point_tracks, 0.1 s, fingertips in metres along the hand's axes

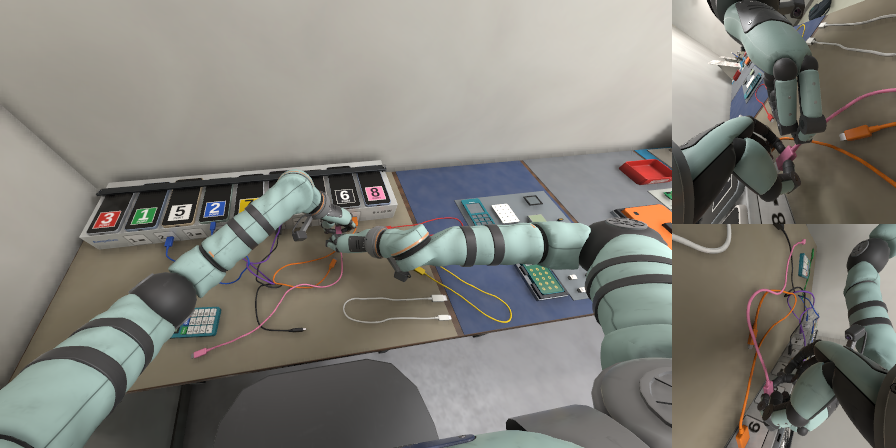R 20 33 598, -13 -18 98, -99 11 -11, 17, tips 14 18 91, 14 60 92, 5 36 63. L 6 21 641, -5 49 87, -99 10 -11, 5, tips 14 -27 90, 15 -52 91, 5 -38 53. Base. Head -9 46. Camera 1329, 2 -58 -82
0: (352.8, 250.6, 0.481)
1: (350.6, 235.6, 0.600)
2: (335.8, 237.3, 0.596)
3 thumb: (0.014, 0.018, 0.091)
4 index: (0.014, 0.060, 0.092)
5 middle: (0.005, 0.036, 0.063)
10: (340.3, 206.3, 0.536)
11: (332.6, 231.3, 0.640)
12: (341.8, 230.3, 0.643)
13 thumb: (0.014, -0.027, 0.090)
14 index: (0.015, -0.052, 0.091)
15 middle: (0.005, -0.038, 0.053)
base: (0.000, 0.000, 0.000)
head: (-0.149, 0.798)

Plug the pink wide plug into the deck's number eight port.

0: (352.8, 250.5, 0.481)
1: (350.7, 235.5, 0.600)
2: (335.8, 237.2, 0.596)
3 thumb: (0.013, 0.018, 0.091)
5 middle: (0.005, 0.036, 0.062)
10: (338.3, 205.4, 0.539)
11: (332.7, 230.5, 0.642)
12: (340.0, 229.7, 0.644)
13 thumb: (0.015, -0.034, 0.087)
14 index: (0.016, -0.045, 0.088)
